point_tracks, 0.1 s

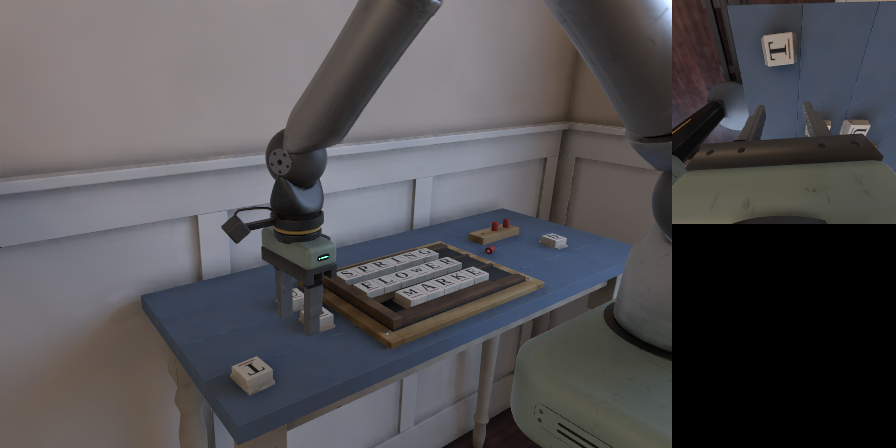R -53 129 696, -1 95 31, -63 -25 73, 54. Base. Camera 1212, 1 -95 -31
0: (296.4, 234.2, 0.658)
1: (313.1, 326.1, 0.669)
2: (282.5, 305.6, 0.723)
base: (0.000, 0.000, 0.000)

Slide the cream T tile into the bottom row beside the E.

0: (260.5, 248.1, 0.628)
1: (278.8, 344.0, 0.638)
2: (249.2, 321.4, 0.692)
